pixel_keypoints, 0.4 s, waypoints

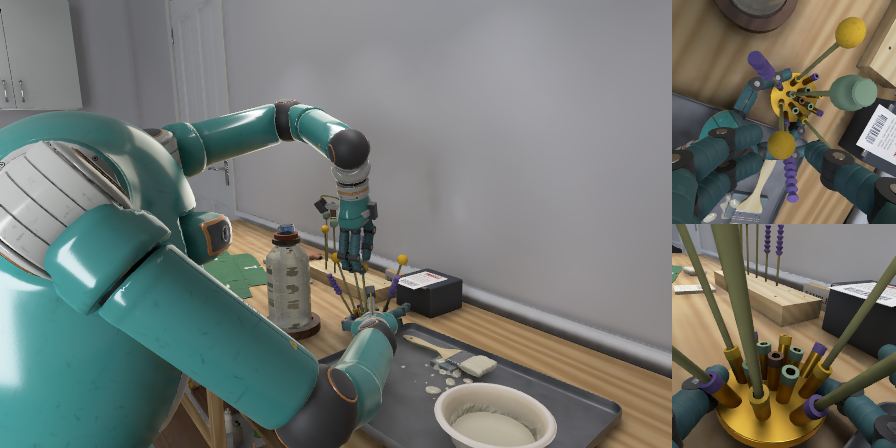R 82 203 1027, 6 1 100, 99 -16 -6, 86, tips 0 -50 148, 12 76 146, -12 29 147. L 51 72 936, 12 87 48, 45 -48 75, 30, tips 0 24 145, 12 -23 147, -12 -23 146. Base. Camera 447, -3 -98 -21

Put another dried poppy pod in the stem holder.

R537655500515642500557633501t500504500i500500500m500487496 L512423521522497519512516512t500500500i500500500m500500500
